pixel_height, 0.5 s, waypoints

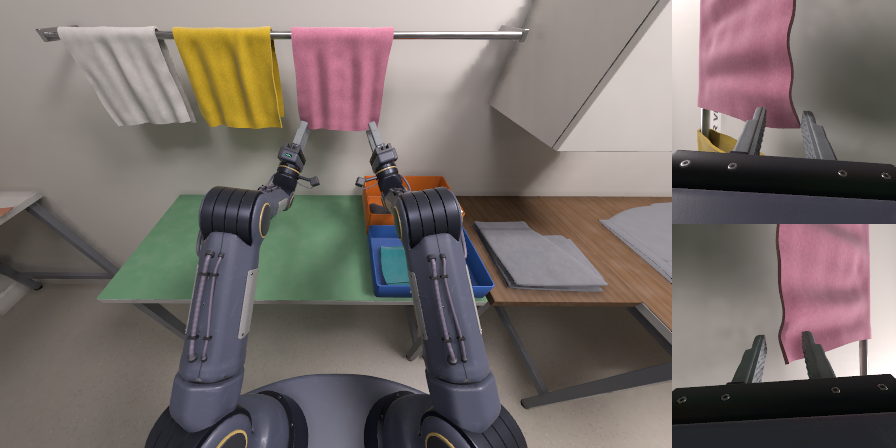R 108 285 688, -32 -63 71, 0 -74 -67, 38. L -96 283 688, 33 -63 70, 1 74 67, 37. Base. Head 0 45. Camera 623, 0 71 70, 100 0 0

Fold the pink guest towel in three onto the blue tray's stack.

R371126347500500500500 L305126345500500500500 B500500500
